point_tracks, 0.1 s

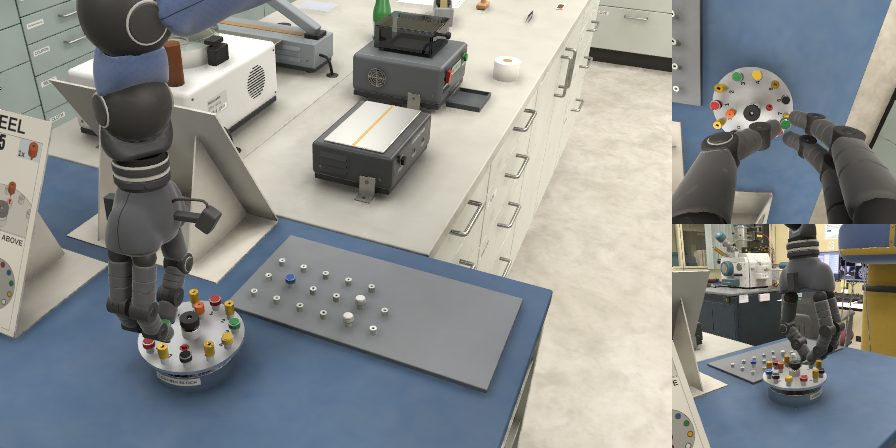R -211 111 832, -2 89 46, -31 44 -85, 5, tips 0 -15 176, 15 15 178, -15 9 177. Base. Camera 659, 0 -84 -55
0: (147.8, 226.8, 0.776)
1: (164.0, 309.9, 0.842)
2: (153.3, 321.3, 0.821)
3: (0.000, -0.015, 0.176)
4: (0.015, 0.015, 0.178)
5: (-0.015, 0.009, 0.177)
base: (0.000, 0.000, 0.000)

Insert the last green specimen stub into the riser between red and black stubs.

0: (142.2, 235.1, 0.775)
1: (156.8, 318.6, 0.840)
2: (148.0, 327.9, 0.823)
3: (0.000, -0.013, 0.176)
4: (0.015, 0.012, 0.177)
